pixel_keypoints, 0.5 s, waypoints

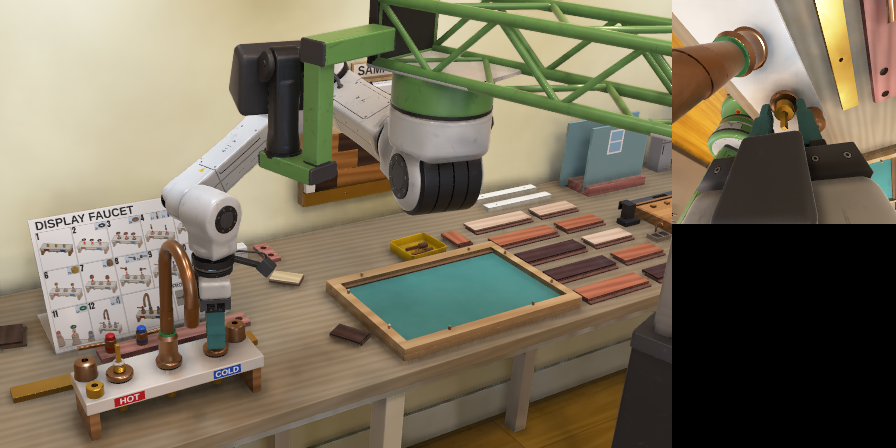R -204 186 1440, -3 91 41, -19 -41 89, 35. Base. Camera 1670, 3 -91 -41

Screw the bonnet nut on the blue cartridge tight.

R377569500379668511378658489
